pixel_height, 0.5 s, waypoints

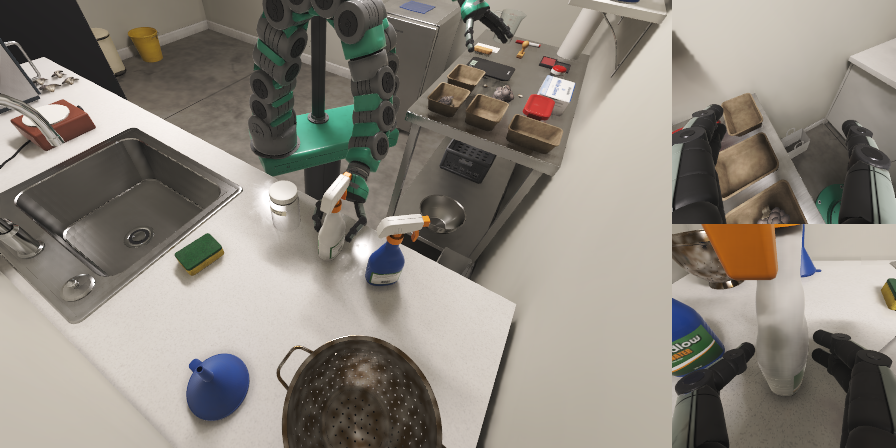R 24 591 456, -35 46 -82, -92 0 40, 64, tips 0 -41 145, 12 40 147, -12 39 147. L 510 365 1065, 43 53 -73, -89 10 -45, 126, tips 0 75 145, 12 -74 147, -12 -74 147. Camera 659, 4 78 63, 100 -5 0

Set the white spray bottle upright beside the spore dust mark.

R339215089500500500532t500483500i500518500m500518500 L488041293
